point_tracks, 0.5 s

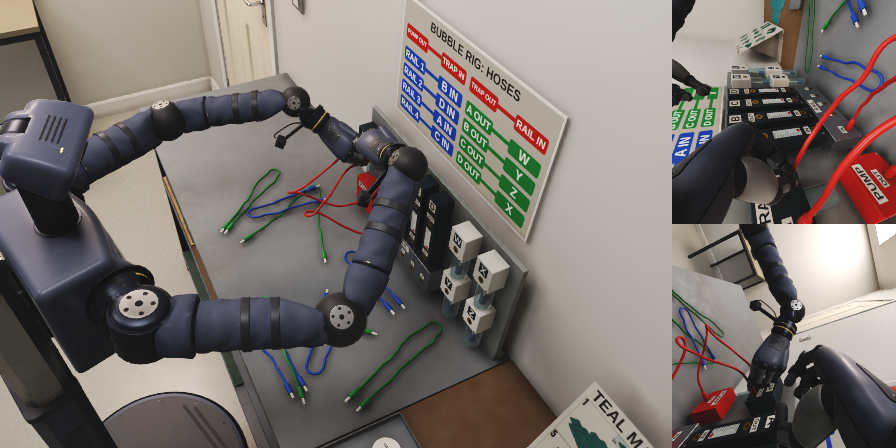R 86 -142 1307, 17 15 97, -67 -71 23, 12, tips 17 28 106, 17 66 108, 6 44 74, -10 40 66, -21 39 59. L 65 -161 1480, 66 27 70, -42 -64 64, 0, tips 18 -37 125, 16 -55 126, 6 -44 67, -10 -41 60, -21 -40 54. Base. Camera 1157, 0 -71 -71
0: (367.4, 143.9, 1.190)
1: (378.7, 163.9, 1.304)
2: (368.9, 154.2, 1.311)
3: (0.017, 0.028, 0.106)
4: (0.017, 0.066, 0.108)
5: (0.006, 0.044, 0.074)
6: (-0.010, 0.040, 0.066)
7: (-0.021, 0.039, 0.059)
10: (329.0, 141.3, 1.396)
11: (358.9, 156.7, 1.487)
12: (362.5, 161.3, 1.474)
13: (0.018, -0.037, 0.125)
14: (0.016, -0.055, 0.126)
15: (0.006, -0.044, 0.067)
16: (-0.010, -0.041, 0.060)
17: (-0.021, -0.040, 0.054)
base: (0.000, 0.000, 0.000)

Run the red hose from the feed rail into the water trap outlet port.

0: (369.6, 144.3, 1.194)
1: (380.5, 164.4, 1.308)
2: (370.6, 154.6, 1.315)
6: (-0.010, 0.040, 0.065)
7: (-0.021, 0.039, 0.058)
10: (328.8, 142.5, 1.399)
11: (358.8, 157.2, 1.490)
12: (362.4, 161.7, 1.478)
13: (0.016, -0.034, 0.124)
14: (0.016, -0.059, 0.126)
15: (0.006, -0.043, 0.072)
16: (-0.010, -0.041, 0.063)
17: (-0.021, -0.040, 0.057)
